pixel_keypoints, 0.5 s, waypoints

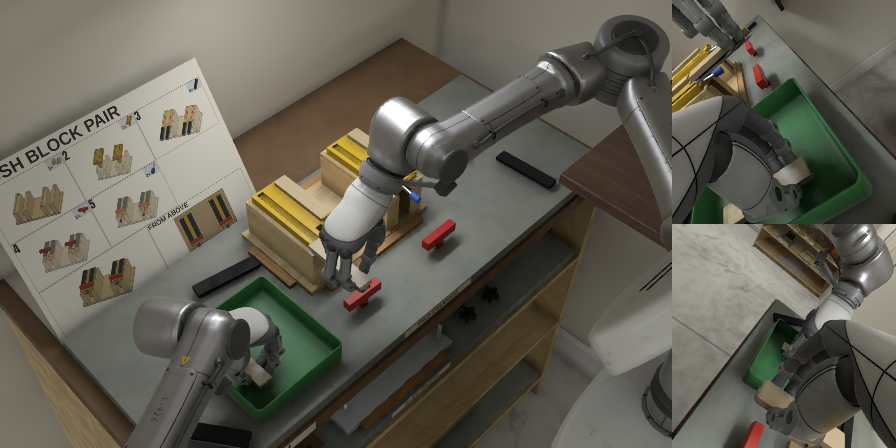R 30 73 1259, 1 67 74, -72 52 -46, 19, tips 16 34 134, 25 69 135, 7 69 135, -11 46 60. L -120 219 1264, 0 66 75, -71 53 -47, 19, tips 16 -33 134, 26 -68 135, 7 -68 135, -11 -46 60. Base. Camera 1127, -1 -67 -74

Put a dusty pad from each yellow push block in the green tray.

R520491501525566498514579503t502521493i499490497m499488496r500500500 L414647501414723503426708498t502478492i498511497m499511495r500501500 B500500500
